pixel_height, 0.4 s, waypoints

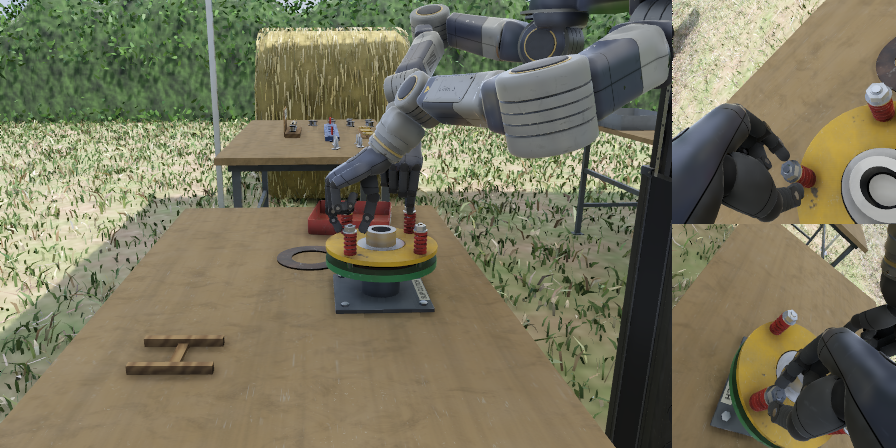R 136 271 1053, 0 100 0, -14 0 -99, 4, tips 14 33 124, 17 59 125, 7 45 64, -10 42 57, -22 42 51. L 23 273 931, 0 100 1, 99 0 -14, 14, tips 15 -26 124, 15 -67 125, 7 -44 74, -10 -41 66, -22 -39 60. Base. Camera 424, 0 28 96, 100 1 0

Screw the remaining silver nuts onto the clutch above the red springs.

R409204153500540499496t504517494i502485494m500500500r499501499l500500500 L350224151500500500500t500500500i500500500m500500500l501500500 B500500500
